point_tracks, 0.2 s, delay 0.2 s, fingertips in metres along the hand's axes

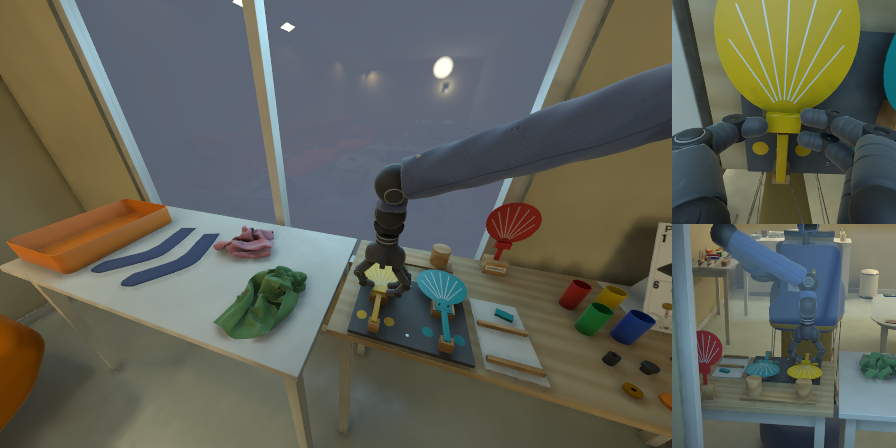R 138 202 697, 0 87 50, 95 16 -28, 36, tips 0 -31 158, 15 28 160, -15 28 159. Camera 579, 0 -87 -50
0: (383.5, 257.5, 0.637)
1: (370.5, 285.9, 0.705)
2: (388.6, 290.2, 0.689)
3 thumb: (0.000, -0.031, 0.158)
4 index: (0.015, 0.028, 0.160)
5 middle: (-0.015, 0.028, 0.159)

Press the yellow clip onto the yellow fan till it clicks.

0: (383.2, 259.0, 0.640)
1: (372.7, 287.7, 0.705)
2: (385.9, 290.9, 0.693)
3 thumb: (0.000, -0.018, 0.153)
4 index: (0.015, 0.018, 0.156)
5 middle: (-0.015, 0.018, 0.156)
